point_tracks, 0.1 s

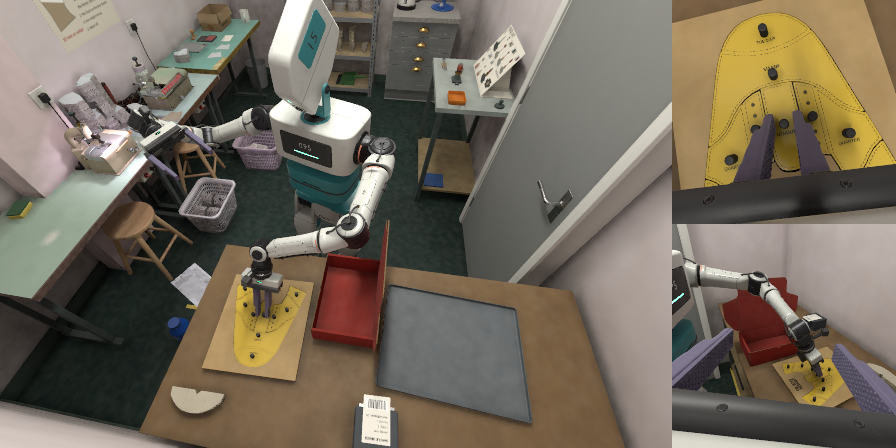R -466 -198 993, 79 59 -19, -61 69 -40, 128. L -258 314 1078, -9 90 43, -98 -17 14, 24. Base. Camera 1078, -2 -62 -79
0: (166.3, 142.2, 1.016)
1: (209.1, 148.6, 1.023)
2: (172.9, 176.2, 0.963)
10: (261.3, 284.3, 1.026)
11: (256.1, 310.6, 1.081)
12: (267.7, 313.1, 1.075)
base: (0.000, 0.000, 0.000)

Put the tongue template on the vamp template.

0: (166.3, 142.1, 1.016)
1: (209.2, 148.6, 1.023)
2: (172.9, 176.2, 0.963)
10: (257.7, 277.4, 1.004)
11: (247.1, 303.7, 1.061)
12: (269.9, 308.6, 1.049)
